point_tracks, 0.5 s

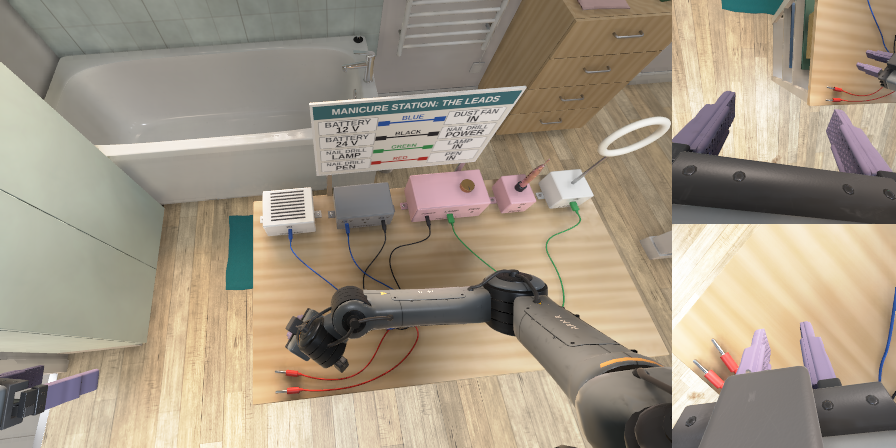R -94 256 757, -34 19 92, 49 -80 35, 34. L -410 230 457, 21 17 96, 98 -4 -20, 94. Base. Head -19 66. Camera 1726, 0 -41 -91
0: (309.7, 334.2, 0.647)
1: (291.0, 337.4, 0.748)
2: (302.7, 317.4, 0.766)
10: (-57.7, 413.0, 0.341)
11: (89.8, 380.9, 0.445)
12: (28.6, 375.9, 0.469)
base: (0.000, 0.000, 0.000)
head: (-0.334, 1.151)

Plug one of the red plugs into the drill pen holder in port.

0: (317.8, 377.8, 0.622)
1: (299.0, 385.2, 0.715)
2: (302.8, 360.0, 0.736)
10: (-57.7, 413.0, 0.341)
11: (89.9, 380.8, 0.445)
12: (28.6, 375.9, 0.468)
